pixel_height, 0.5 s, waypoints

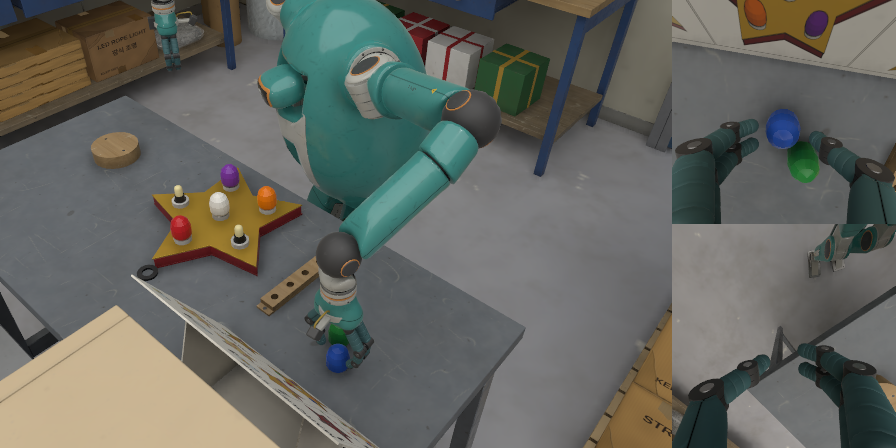R -449 806 1606, 0 100 -1, 27 -1 -96, 30, tips 0 -24 145, 12 23 146, -12 23 147. L 15 898 686, 1 100 1, -82 0 58, 55, tips 0 37 145, 12 -35 146, -12 -36 147. Base. Camera 948, 1 66 75, 100 -1 0

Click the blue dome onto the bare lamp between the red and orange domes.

R172061143500499500499t500500500i500501500m500500500 L337354029500500500483t500491500i500508500m500509500 B500500500
